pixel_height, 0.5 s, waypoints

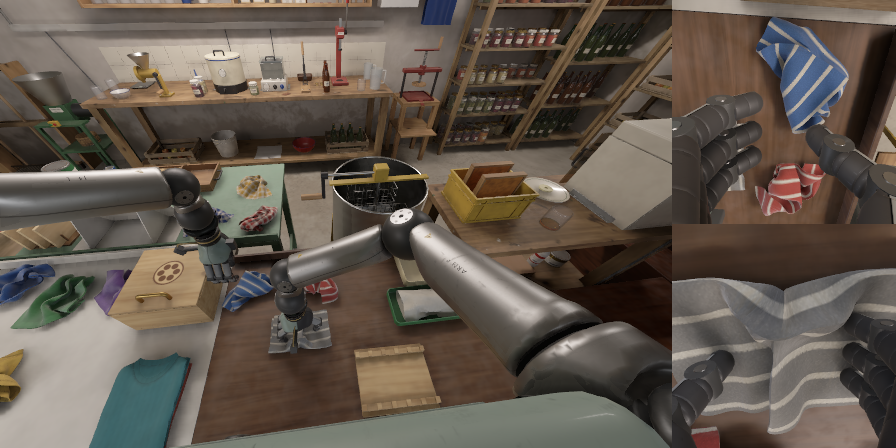R -112 761 251, 0 100 1, -99 0 -12, 80, tips 0 -47 145, 23 50 147, 0 51 147, -23 51 147. L -320 584 363, -1 100 -1, -10 1 99, 32, tips 0 26 145, 23 -24 147, 0 -24 147, -23 -24 146. Base. Camera 780, 0 73 69, 100 0 0

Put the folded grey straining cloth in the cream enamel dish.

R301329015500500500482t500510499i500491500m500490500r500490500 L228269196500500500501t500500500i500500500m500500500r500500500 B500500500
